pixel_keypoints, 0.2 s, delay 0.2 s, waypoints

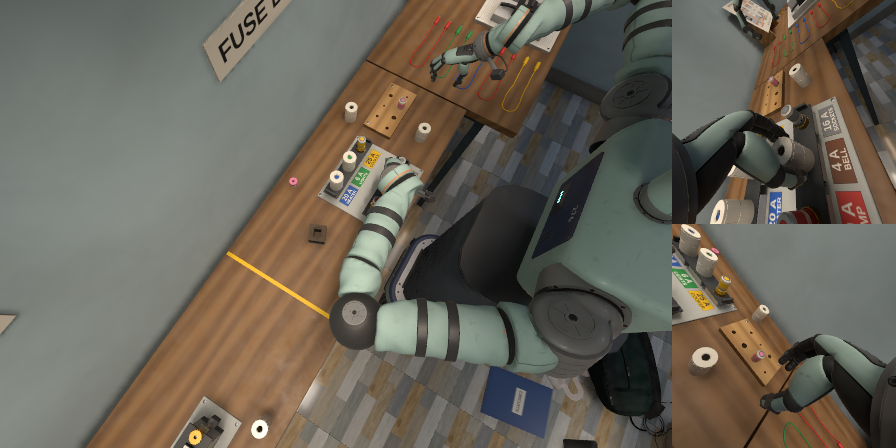R 294 -387 869, -2 30 95, -93 -36 9, 47, tips 12 10 105, 18 69 106, 3 69 106. L 145 -114 861, -2 31 95, -3 95 -31, 46, tips 13 -10 105, 17 -69 106, 3 -69 106. Base. Camera 860, 2 -30 -95

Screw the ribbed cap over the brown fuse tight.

R625229499620291499594277500t500500500i500500500m500500500 L562401498559451499546417498t500501500i500501500m500500500 B500500500
